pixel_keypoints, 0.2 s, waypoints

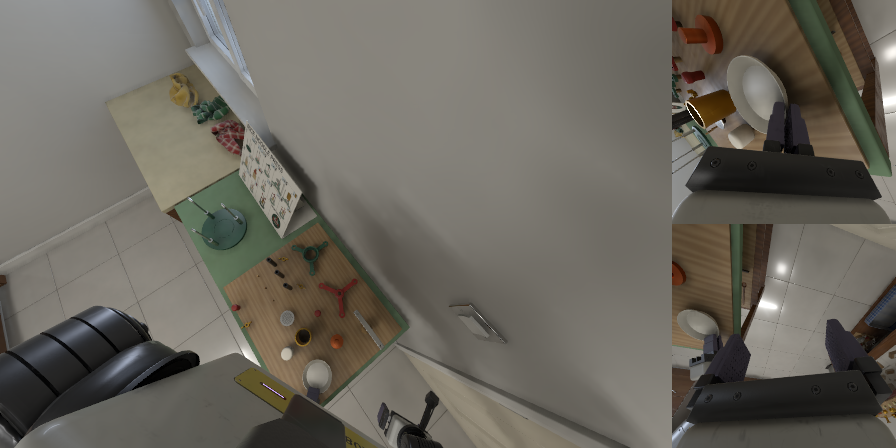R 172 533 600, 0 38 93, 89 42 -17, 94. L -77 573 756, 12 -21 97, -19 95 23, 5. Base. Head 27 68. Camera 959, 0 -38 -93

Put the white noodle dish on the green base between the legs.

R577831500 L460807458471750463472744466
